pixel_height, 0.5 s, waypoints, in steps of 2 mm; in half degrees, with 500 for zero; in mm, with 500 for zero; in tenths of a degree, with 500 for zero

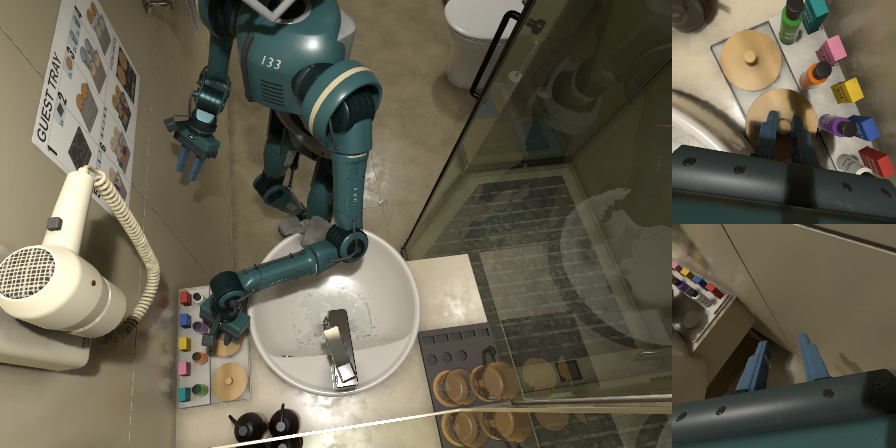R -370 930 579, -42 74 -53, -79 0 62, 35. L -247 1035 164, -20 92 -34, -87 -1 50, 16. Base. Camera 1912, 3 91 42, 100 -3 0

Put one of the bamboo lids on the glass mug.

R186171491 L247315484501486499494 B500500500
